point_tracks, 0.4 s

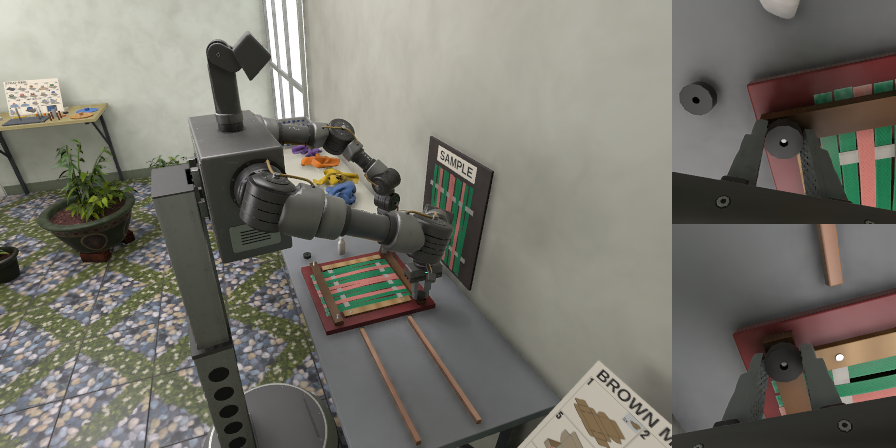R 279 231 1278, 2 86 51, -96 16 -23, 31. L 191 91 1520, 2 86 51, -12 51 -85, 31. Base. Camera 908, -3 -86 -51
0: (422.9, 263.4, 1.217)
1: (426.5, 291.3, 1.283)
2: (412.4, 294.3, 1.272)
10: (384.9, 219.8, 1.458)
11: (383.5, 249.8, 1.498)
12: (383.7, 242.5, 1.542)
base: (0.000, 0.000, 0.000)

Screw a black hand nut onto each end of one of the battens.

0: (422.5, 264.0, 1.215)
1: (425.0, 296.0, 1.264)
2: (413.8, 290.6, 1.288)
10: (384.2, 219.7, 1.459)
11: (378.5, 247.5, 1.513)
12: (387.6, 244.6, 1.529)
